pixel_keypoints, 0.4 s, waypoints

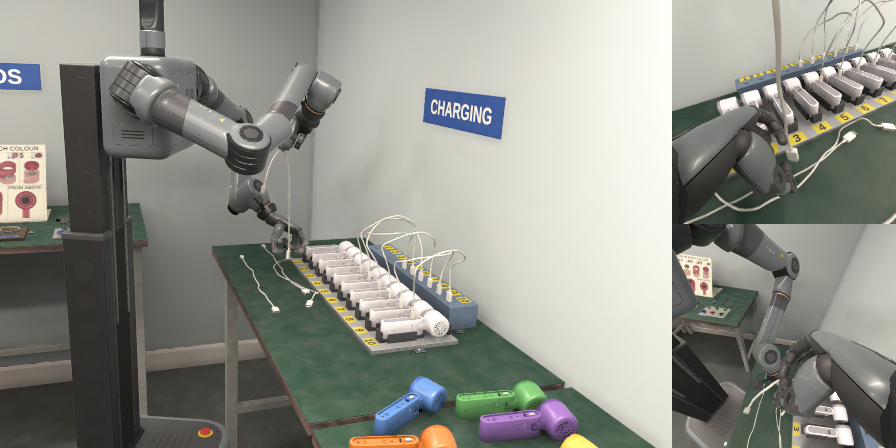R -149 -202 1719, -48 88 6, -14 -14 98, 0, tips 17 39 108, 24 50 109, 6 45 63, -14 43 56. L -138 93 1833, 4 98 -20, -96 -2 -28, 12, tips 17 -26 108, 26 -66 109, 6 -44 75, -13 -40 66. Base. Camera 627, 5 -97 -25

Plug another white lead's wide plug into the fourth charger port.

R466334500446391497446390502t503517490i499484488m500500500r500498502 L454487496449546496457547494t500497500i499508500m500500499r500500500 B500500500
